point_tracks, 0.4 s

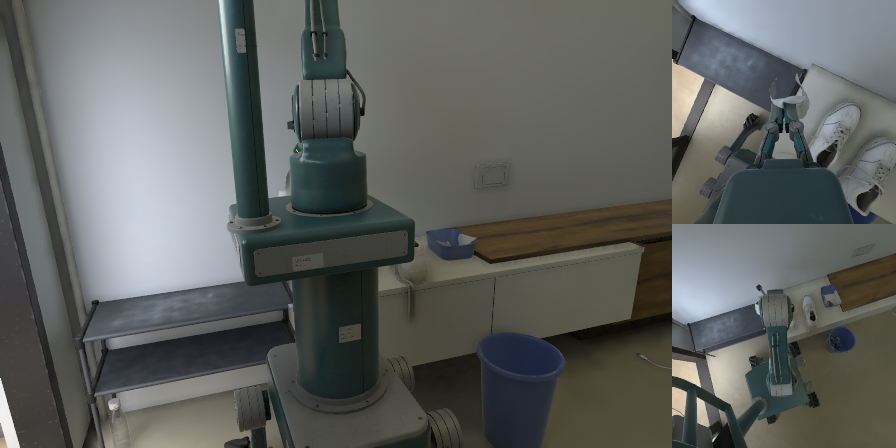R -125 -152 1339, -47 64 61, 69 -16 71, 0. Base. Camera 1052, -3 -96 -29
0: (310.3, 140.2, 1.266)
1: (289.8, 171.3, 1.331)
2: (295.1, 170.7, 1.346)
base: (0.000, 0.000, 0.000)

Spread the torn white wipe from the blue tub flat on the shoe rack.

0: (277.5, 148.6, 1.261)
1: (256.5, 180.1, 1.319)
2: (261.6, 179.5, 1.334)
